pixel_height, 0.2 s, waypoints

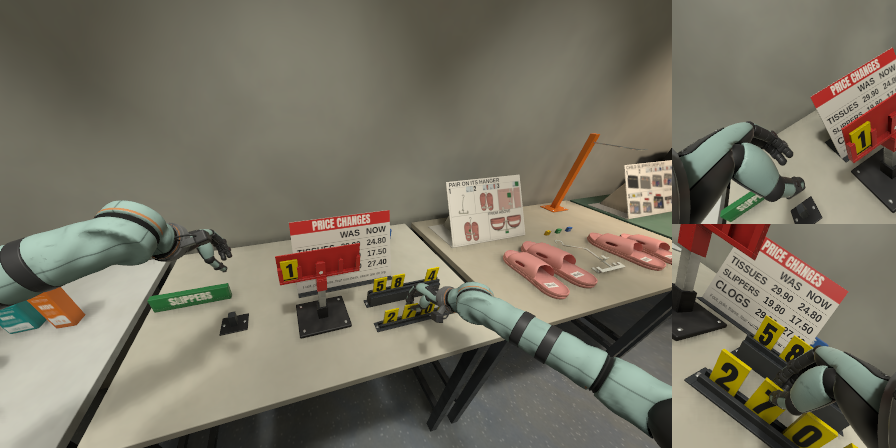R 229 559 451, -29 95 12, -24 -20 95, 1, tips 13 33 104, 20 47 105, 5 46 105. L -247 326 381, 31 94 15, 25 7 -97, 26, tips 13 -20 105, 20 -59 105, 5 -58 105. Base. Camera 628, 0 52 86, 100 0 0

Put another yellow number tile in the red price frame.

R411304069500500500499t501510497i499493499m500494498 L223260302500500500499t500500500m500500500 B500500500
